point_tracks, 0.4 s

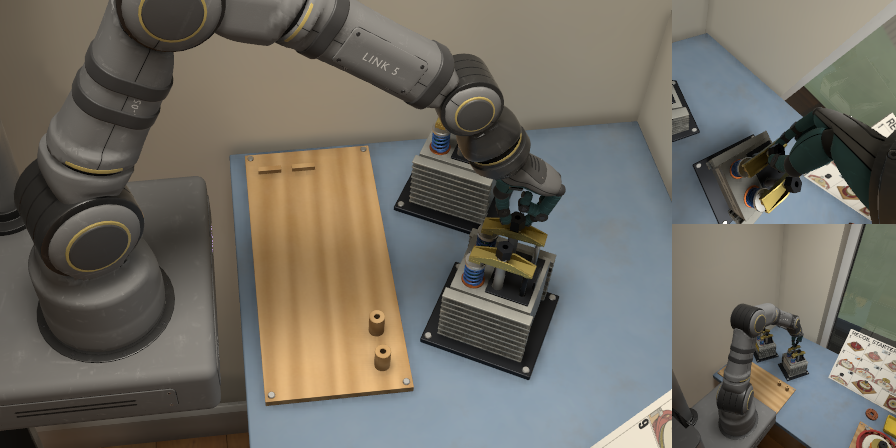R 206 -7 1186, -13 62 77, 99 12 8, 5, tips 13 27 104, 15 52 106, 5 37 53. Base. Camera 1071, 0 -64 -77
0: (547.8, 145.1, 1.094)
1: (506.3, 215.9, 1.185)
2: (527.5, 218.5, 1.187)
3: (0.013, 0.027, 0.104)
4: (0.015, 0.052, 0.106)
5: (0.005, 0.037, 0.053)
base: (0.000, 0.000, 0.000)

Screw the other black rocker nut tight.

0: (540.6, 152.1, 1.086)
1: (510.4, 210.9, 1.189)
2: (521.3, 223.5, 1.181)
3: (0.015, 0.039, 0.100)
4: (0.016, 0.036, 0.100)
5: (0.005, 0.037, 0.054)
